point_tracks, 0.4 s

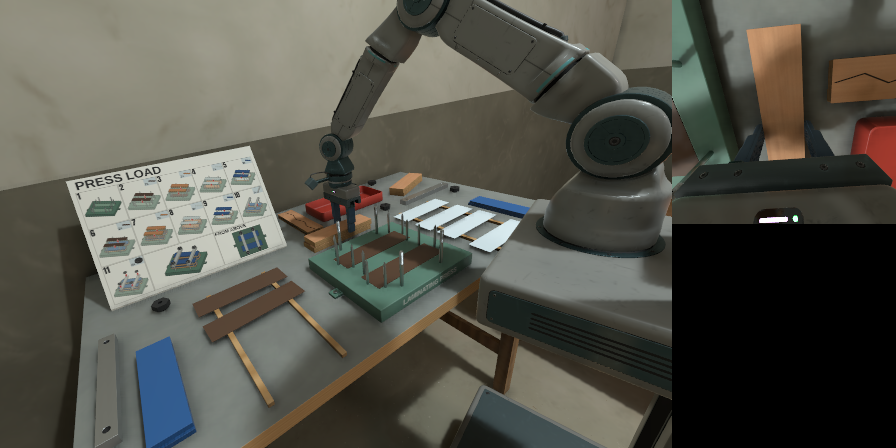R 24 1 886, 10 91 41, -59 -28 76, 54. Base. Camera 404, -10 -90 -42
0: (339.3, 183.4, 0.836)
1: (351.5, 227.2, 0.857)
2: (335.7, 219.9, 0.914)
base: (0.000, 0.000, 0.000)

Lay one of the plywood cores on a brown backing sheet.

0: (339.0, 179.9, 0.832)
1: (349.9, 223.4, 0.858)
2: (336.5, 217.4, 0.905)
